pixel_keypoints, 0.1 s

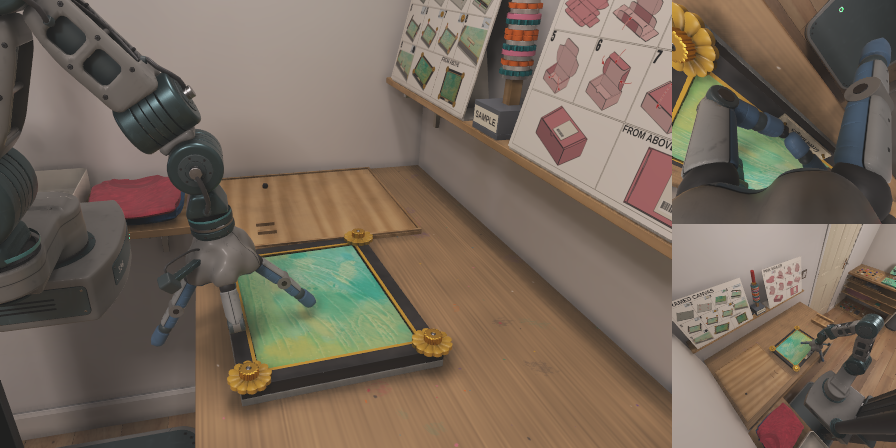R -149 148 804, 12 88 47, -27 -42 86, 9, tips 0 -14 127, 116 0 145, 0 14 127, -112 0 148. Base. Camera 520, 1 -90 -44

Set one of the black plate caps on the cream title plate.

R384544500403651502400637497t500502499i501500499m500497498r501500500 B500500500
